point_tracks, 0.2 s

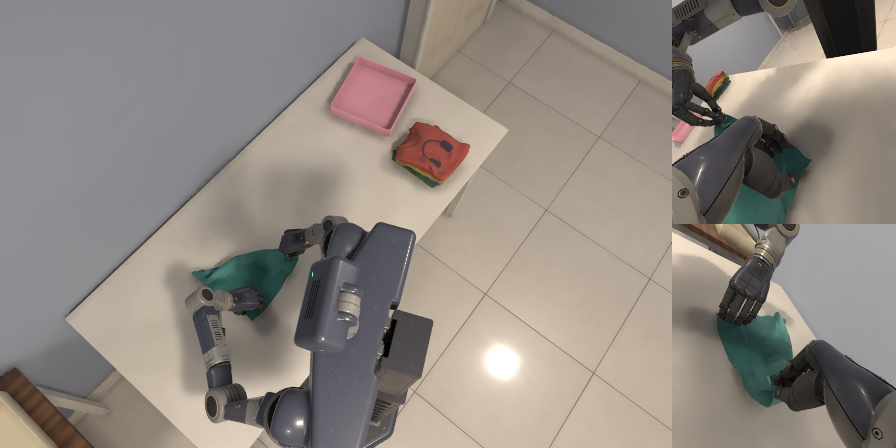R -153 104 1763, -20 41 89, -98 -2 -21, 0, tips 14 36 125, 21 50 125, 4 49 126, -13 47 121, -28 49 109. L -279 284 1741, 2 39 92, -95 29 -10, 36, tips 14 -21 124, 22 -72 126, 4 -71 125, -13 -71 121, -28 -73 109. Base. Camera 1747, 2 -41 -91
0: (293.6, 240.5, 1.657)
1: (291.9, 254.3, 1.766)
2: (286.0, 254.3, 1.761)
3: (0.014, 0.036, 0.125)
4: (0.021, 0.050, 0.125)
5: (0.004, 0.049, 0.126)
6: (-0.013, 0.047, 0.121)
7: (-0.028, 0.049, 0.109)
10: (243.6, 300.0, 1.631)
11: (241.9, 312.1, 1.738)
12: (258.3, 306.9, 1.744)
13: (0.014, -0.021, 0.124)
14: (0.022, -0.072, 0.126)
15: (0.004, -0.071, 0.125)
16: (-0.013, -0.071, 0.121)
17: (-0.028, -0.073, 0.109)
base: (0.000, 0.000, 0.000)

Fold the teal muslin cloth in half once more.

0: (293.5, 240.6, 1.656)
1: (292.0, 254.4, 1.765)
2: (285.9, 254.3, 1.761)
3: (0.016, 0.052, 0.119)
4: (0.020, 0.040, 0.123)
5: (0.004, 0.045, 0.124)
10: (245.2, 300.5, 1.644)
11: (243.0, 312.4, 1.751)
12: (259.5, 307.5, 1.757)
14: (0.022, -0.073, 0.126)
15: (0.004, -0.072, 0.125)
16: (-0.013, -0.072, 0.121)
17: (-0.027, -0.074, 0.109)
